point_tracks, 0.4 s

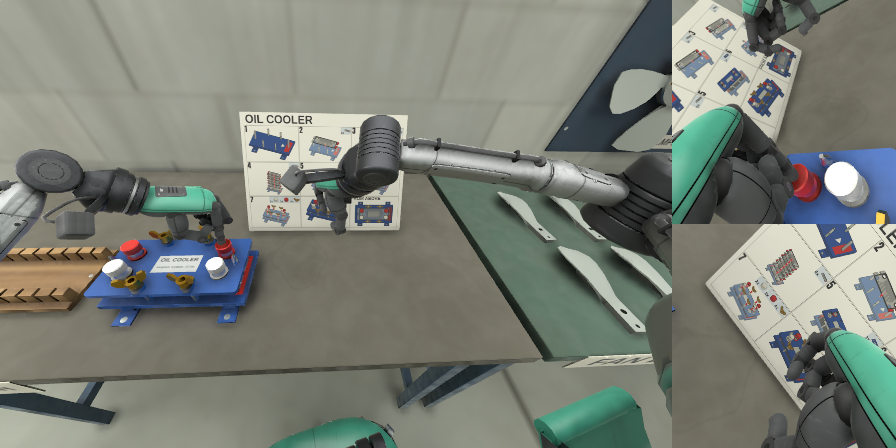R -13 -6 463, -3 73 69, -42 -63 65, 21, tips 17 22 106, 17 72 107, 7 43 74, -10 40 66, -22 39 60. L -227 30 436, 14 68 72, -83 47 -29, 0, tips 21 -44 80, 17 -47 124, 6 -43 74, -10 -40 66, -22 -39 60. Base. Head -15 36. Camera 1297, 3 -73 -68
0: (329.5, 168.3, 0.381)
1: (332.6, 226.6, 0.450)
2: (324.7, 214.1, 0.477)
3: (0.017, 0.022, 0.106)
4: (0.017, 0.072, 0.107)
5: (0.007, 0.043, 0.074)
6: (-0.010, 0.040, 0.066)
7: (-0.022, 0.039, 0.060)
10: (179.6, 189.5, 0.351)
11: (213.5, 240.8, 0.434)
12: (223.6, 235.8, 0.439)
13: (0.021, -0.044, 0.080)
14: (0.017, -0.047, 0.124)
15: (0.006, -0.043, 0.074)
16: (-0.010, -0.040, 0.066)
17: (-0.022, -0.039, 0.060)
base: (0.000, 0.000, 0.000)
head: (-0.263, 0.629)

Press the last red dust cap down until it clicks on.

0: (328.9, 168.3, 0.382)
1: (332.2, 226.5, 0.451)
2: (324.3, 214.0, 0.478)
3: (0.017, 0.021, 0.106)
4: (0.017, 0.073, 0.107)
7: (-0.021, 0.039, 0.060)
10: (181.0, 191.8, 0.354)
11: (213.7, 242.7, 0.436)
12: (223.8, 237.8, 0.442)
13: (0.022, -0.045, 0.081)
14: (0.017, -0.048, 0.125)
15: (0.006, -0.044, 0.074)
16: (-0.010, -0.040, 0.067)
